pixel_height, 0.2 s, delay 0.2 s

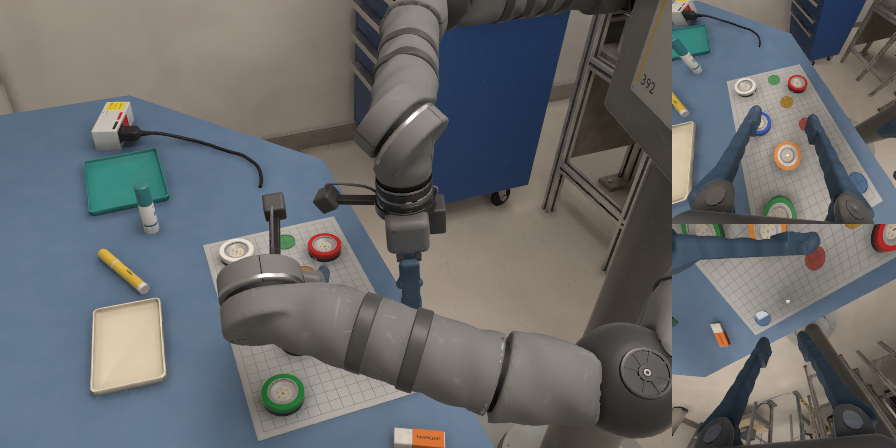R 97 591 563, 12 99 0, 3 -1 100, 43. L -62 595 606, 3 62 78, 99 10 -12, 70. Camera 692, 0 64 77, 100 0 0

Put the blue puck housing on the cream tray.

R405343054499505499500 L256283063517476489500
